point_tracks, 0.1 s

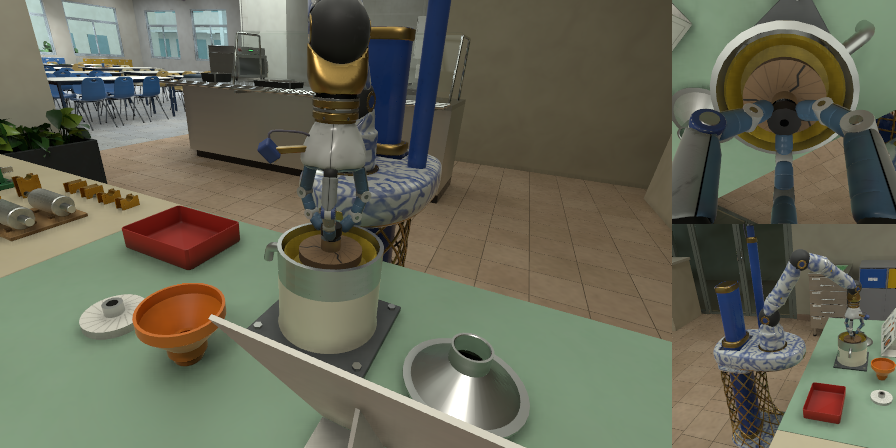R -7 1 519, -4 91 41, 9 -41 91, 25, tips 0 -20 146, 17 11 146, -19 11 146. Base. Camera 400, 4 -91 -42
0: (333.5, 141.9, 0.469)
1: (328.6, 230.5, 0.498)
2: (331.7, 217.8, 0.539)
3: (0.000, -0.020, 0.146)
4: (0.017, 0.011, 0.146)
5: (-0.019, 0.011, 0.146)
base: (0.000, 0.000, 0.000)

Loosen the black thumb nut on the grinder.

0: (333.6, 140.6, 0.469)
1: (328.8, 227.4, 0.503)
2: (331.6, 218.5, 0.533)
3: (0.000, -0.018, 0.145)
4: (0.015, 0.009, 0.144)
5: (-0.016, 0.009, 0.145)
